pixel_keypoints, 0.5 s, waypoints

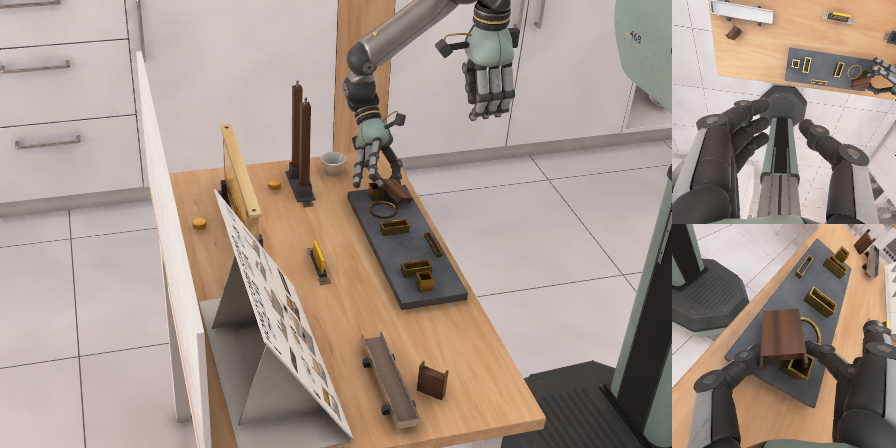R 118 -96 2194, 28 94 -21, -62 0 -79, 44, tips 0 -32 145, 23 90 139, 0 29 147, -23 90 139. L 248 -208 1669, -3 81 59, -31 -57 76, 34, tips 0 27 145, 23 -25 147, 0 -25 147, -23 -25 147. Base. Camera 1266, 3 -81 -59

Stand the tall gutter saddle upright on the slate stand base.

R536356497558429494545428499t500516496i500490506m500476493r500496502 L650223500634306501650330499t500500500i500500500m500500500r500500500
